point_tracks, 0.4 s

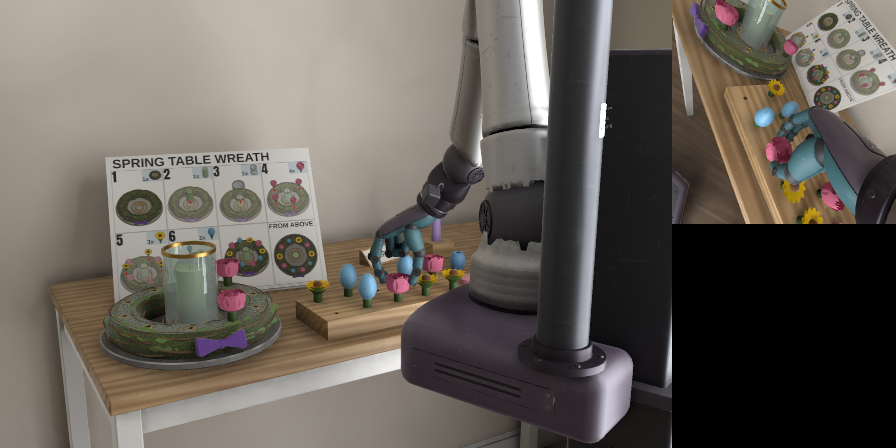R 109 92 1300, 1 97 23, -91 -9 41, 36, tips 15 19 124, 24 70 126, 7 71 125, -10 40 66, -22 39 60. Base. Camera 1273, -1 -97 -23
0: (396.9, 209.0, 1.272)
1: (411.6, 277.2, 1.289)
2: (381.5, 273.5, 1.312)
3: (0.015, 0.019, 0.124)
4: (0.024, 0.070, 0.126)
5: (0.007, 0.071, 0.125)
6: (-0.010, 0.040, 0.066)
7: (-0.022, 0.039, 0.060)
base: (0.000, 0.000, 0.000)

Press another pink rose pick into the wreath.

0: (396.8, 206.7, 1.271)
1: (406.8, 274.3, 1.291)
2: (386.0, 271.8, 1.307)
3: (0.016, 0.037, 0.121)
4: (0.023, 0.062, 0.124)
5: (0.006, 0.064, 0.123)
6: (-0.010, 0.040, 0.063)
7: (-0.021, 0.040, 0.058)
